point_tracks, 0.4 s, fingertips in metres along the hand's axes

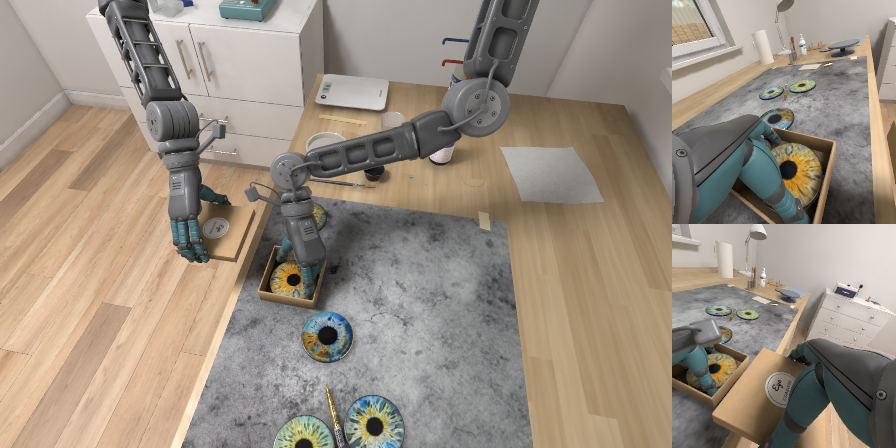R -241 14 763, 31 63 71, -17 77 -61, 96, tips 16 -20 118, 21 114 119, 4 113 122, -12 113 118. L -86 111 787, -25 74 63, -57 -64 52, 73, tips 15 14 123, 15 -106 123, 6 -44 74, -10 -40 66. Base. Camera 1486, 0 -62 -78
0: (179.1, 188.5, 0.678)
1: (225.1, 208.5, 0.798)
2: (204.2, 253.7, 0.727)
3 thumb: (0.016, -0.020, 0.118)
4 index: (0.021, 0.114, 0.119)
5 middle: (0.004, 0.113, 0.122)
6 ring: (-0.012, 0.113, 0.118)
10: (305.2, 235.1, 0.711)
11: (282.6, 260.9, 0.811)
12: (305.6, 292.9, 0.762)
13 thumb: (0.015, 0.014, 0.123)
14 index: (0.015, -0.106, 0.123)
15 middle: (0.006, -0.044, 0.074)
16 ring: (-0.010, -0.040, 0.066)
base: (0.000, 0.000, 0.000)

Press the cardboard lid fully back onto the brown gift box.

0: (179.1, 188.6, 0.678)
1: (225.1, 208.6, 0.798)
2: (204.2, 253.8, 0.727)
3 thumb: (0.014, -0.018, 0.119)
4 index: (0.021, 0.110, 0.120)
5 middle: (0.004, 0.109, 0.123)
6 ring: (-0.012, 0.112, 0.118)
10: (304.7, 220.4, 0.676)
11: (281.3, 249.5, 0.776)
12: (305.1, 282.1, 0.727)
13 thumb: (0.015, 0.013, 0.123)
